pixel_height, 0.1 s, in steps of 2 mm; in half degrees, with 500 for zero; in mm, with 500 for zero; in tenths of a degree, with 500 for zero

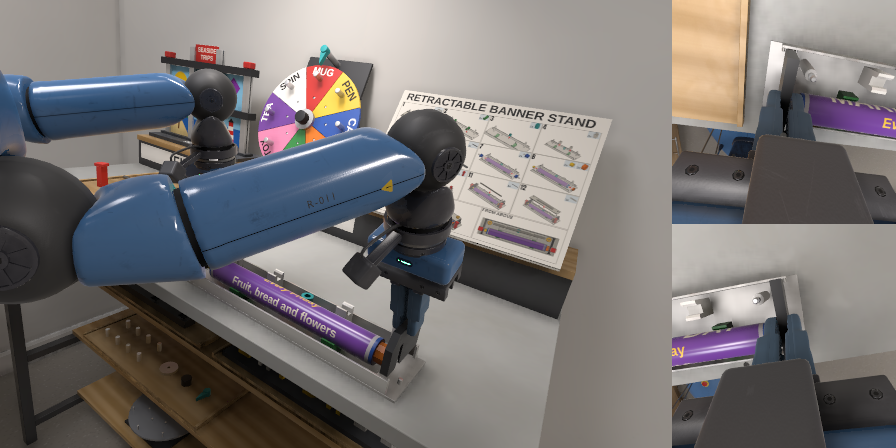R 129 252 421, 18 95 25, 83 -1 -56, 9. L -162 255 623, 8 99 12, 83 0 -56, 9. Base. Camera 1258, 5 32 95, 99 -15 0

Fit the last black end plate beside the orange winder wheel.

R407321500500500500491 L218235499500500500491 B500500500
